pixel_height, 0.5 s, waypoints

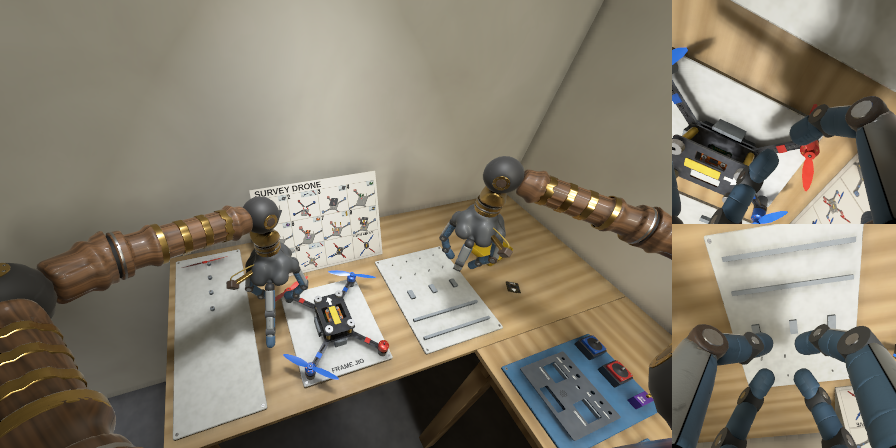R 394 663 599, 0 100 0, -83 0 55, 38, tips 0 -29 179, 29 0 179, 0 29 179, -29 1 179. L -112 751 510, 10 99 -8, -100 10 -1, 24, tips 0 22 163, 146 0 158, 0 -22 163, -146 0 157. Base. Camera 852, 4 68 74, 100 -6 0

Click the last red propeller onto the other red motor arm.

R461258190500500500501t500499500i501500500m500501500r500500500 L238287080487421503501t500500500i499500500m500500500r499500499 B500500500
